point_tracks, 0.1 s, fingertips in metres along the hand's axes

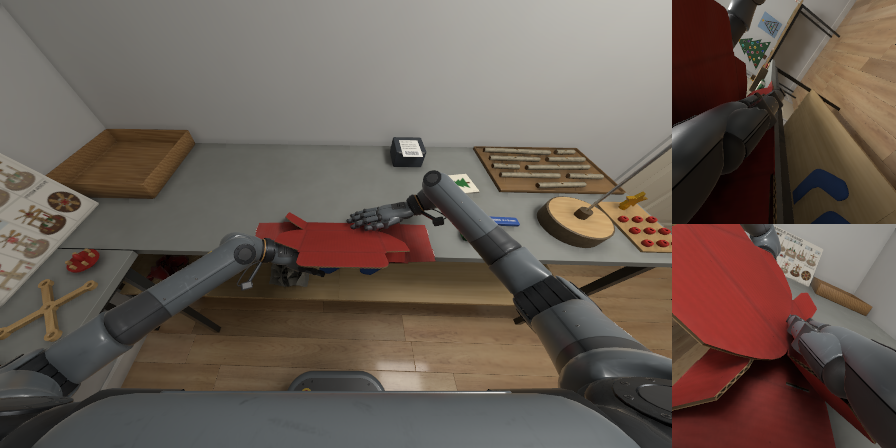R 137 40 723, -28 76 58, -95 -29 -9, 25, tips 53 105 74, 33 139 100, 6 153 101, -22 144 97. L -79 119 679, 31 31 90, -95 14 28, 28, tips 58 -103 74, 33 -142 96, 6 -153 101, -21 -139 102. Base. Head 0 52. Camera 1370, 0 -62 -78
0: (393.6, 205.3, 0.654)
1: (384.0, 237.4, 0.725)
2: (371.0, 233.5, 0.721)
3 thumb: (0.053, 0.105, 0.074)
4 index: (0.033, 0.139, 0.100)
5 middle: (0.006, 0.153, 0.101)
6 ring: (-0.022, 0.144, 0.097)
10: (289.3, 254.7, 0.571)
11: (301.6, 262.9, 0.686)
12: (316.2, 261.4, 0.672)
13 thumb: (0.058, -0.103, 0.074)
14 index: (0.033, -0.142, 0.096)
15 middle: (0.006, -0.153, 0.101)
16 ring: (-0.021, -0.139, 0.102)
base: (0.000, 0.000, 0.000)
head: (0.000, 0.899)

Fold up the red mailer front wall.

0: (389.5, 197.5, 0.656)
1: (380.2, 229.7, 0.729)
2: (368.3, 226.2, 0.726)
3 thumb: (0.056, 0.104, 0.074)
4 index: (0.031, 0.129, 0.108)
5 middle: (0.006, 0.153, 0.102)
10: (289.6, 252.0, 0.557)
11: (300.3, 267.0, 0.664)
12: (315.5, 264.4, 0.654)
16 ring: (-0.020, -0.127, 0.112)
head: (-0.001, 0.897)
